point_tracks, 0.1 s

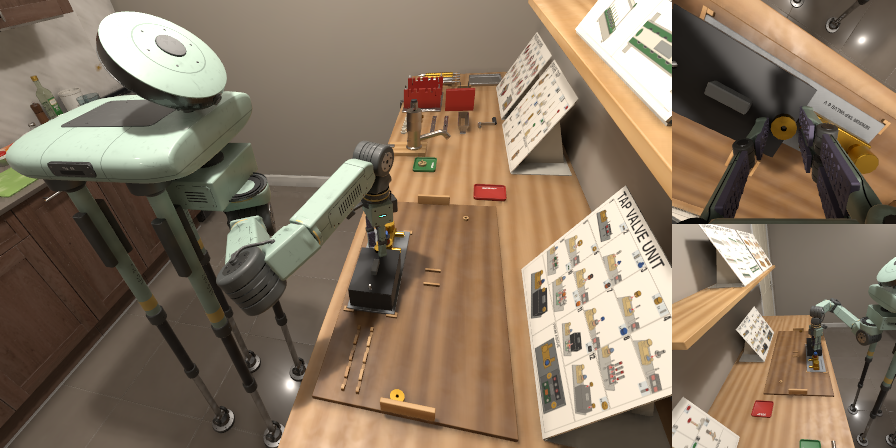R 111 53 950, 12 79 60, -24 -56 79, 33. Base. Camera 727, -12 -79 -60
0: (375.6, 205.2, 0.878)
1: (381.9, 250.2, 0.929)
2: (374.9, 237.5, 0.971)
base: (0.000, 0.000, 0.000)

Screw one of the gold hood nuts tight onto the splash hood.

0: (375.8, 205.2, 0.878)
1: (382.6, 248.1, 0.934)
2: (374.4, 239.3, 0.965)
